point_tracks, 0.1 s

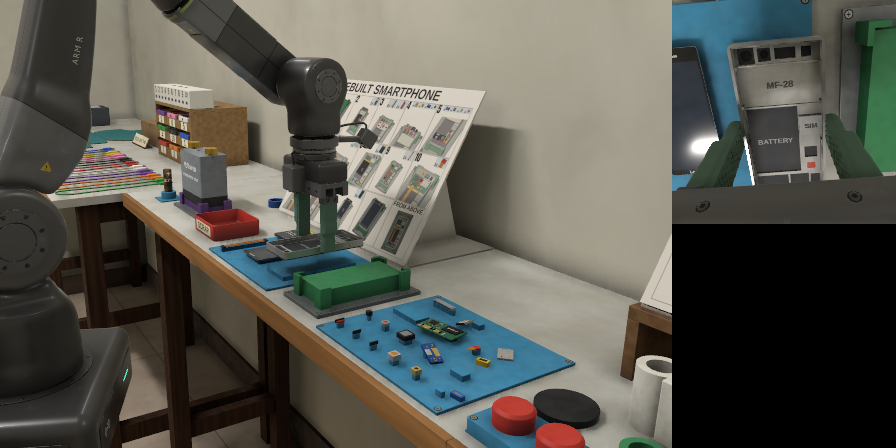R -31 21 974, 0 96 26, 52 22 -82, 62. Camera 333, 0 -96 -27
0: (313.3, 157.3, 0.943)
1: (300.9, 230.6, 1.008)
2: (328.4, 243.9, 0.940)

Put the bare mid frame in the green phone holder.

0: (330.7, 151.1, 0.900)
1: (317.1, 228.4, 0.964)
2: (345.9, 241.6, 0.899)
